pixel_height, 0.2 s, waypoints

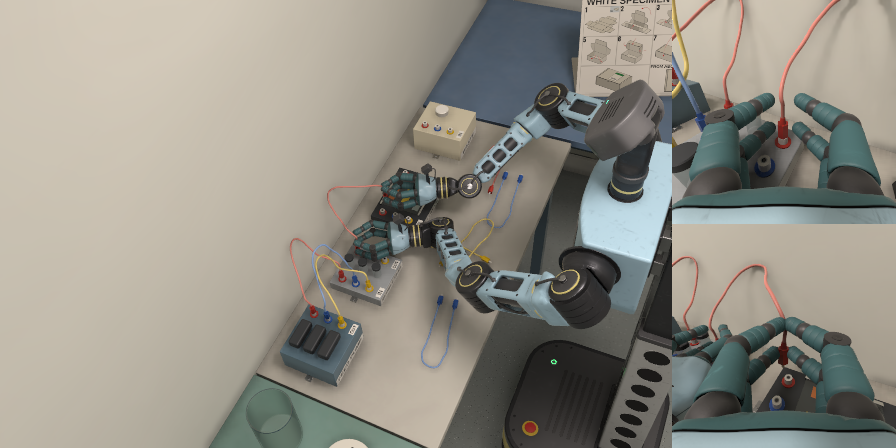R -61 1495 1317, -100 2 4, 4 0 100, 0, tips 18 -4 132, 19 8 131, -19 10 130, -19 -11 130. L -145 1541 1189, -100 2 -1, -1 1 100, 19, tips 19 18 131, 19 -17 131, -19 -17 132, -19 18 131. Base. Camera 1615, -10 77 63, 99 13 0

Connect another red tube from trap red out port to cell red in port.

R385191117501507501501t500533474i500456461m500457463r500542464 L373237088501512500506t500503500i500496500m500496499r500503500 B500500500
